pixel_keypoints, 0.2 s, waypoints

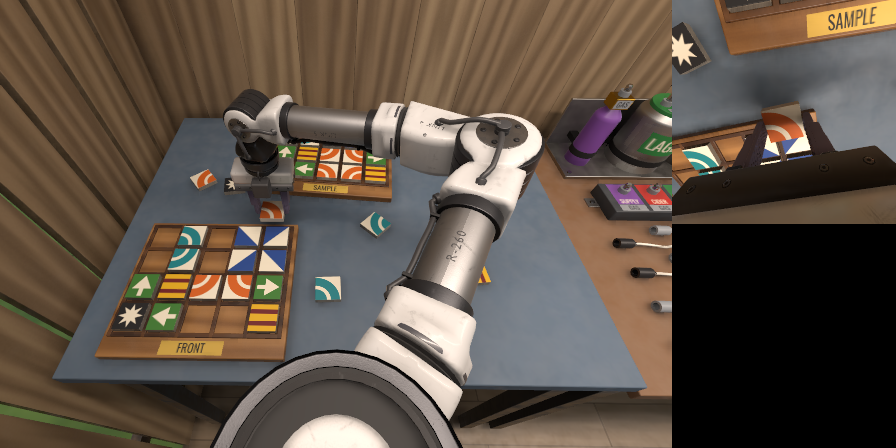R -136 -36 699, 0 60 80, 100 1 -1, 49. Base. Head 0 52. Camera 595, 0 -62 -79

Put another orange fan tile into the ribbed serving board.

R409433440407495448436495448 B500500500
